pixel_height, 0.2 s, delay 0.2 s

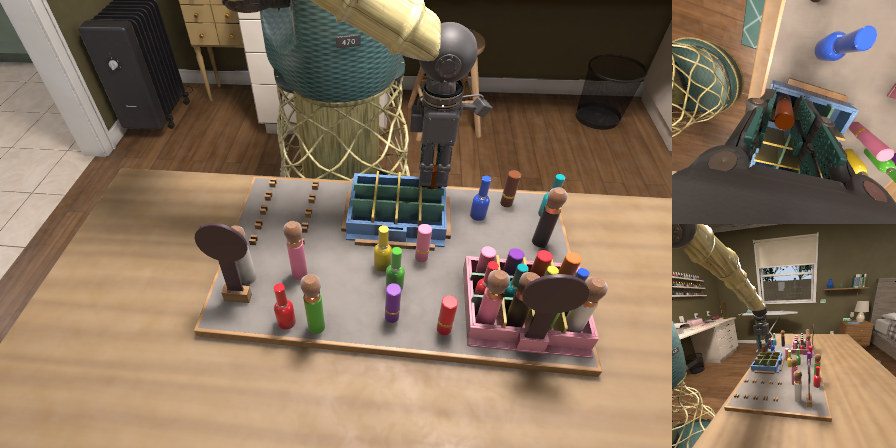R 155 584 687, 1 100 0, -14 0 -99, 31. Camera 679, -3 72 69, 100 5 0

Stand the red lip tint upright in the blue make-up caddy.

R433166102500500500502
